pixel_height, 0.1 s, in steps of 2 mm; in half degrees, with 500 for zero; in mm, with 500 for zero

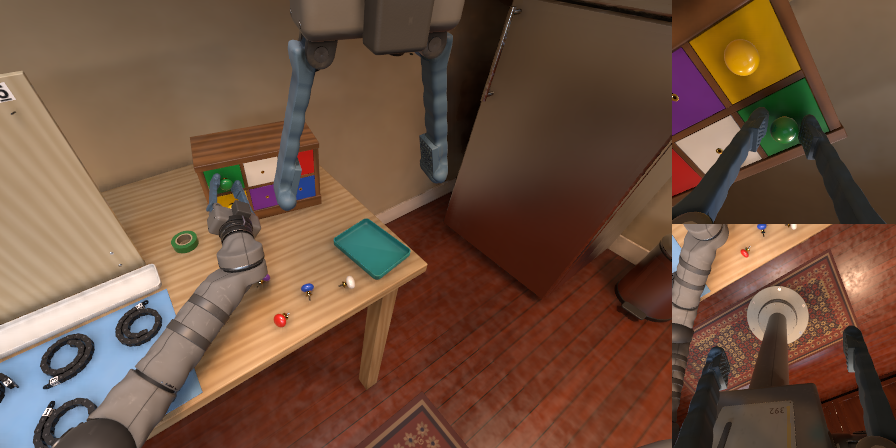R 24 175 238, 0 100 0, 96 0 27, 124. L -261 481 623, -35 -1 94, -75 -60 -28, 35. Camera 1430, 0 70 71, 100 0 0

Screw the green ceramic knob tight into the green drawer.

R362176627 L225184475500500500484
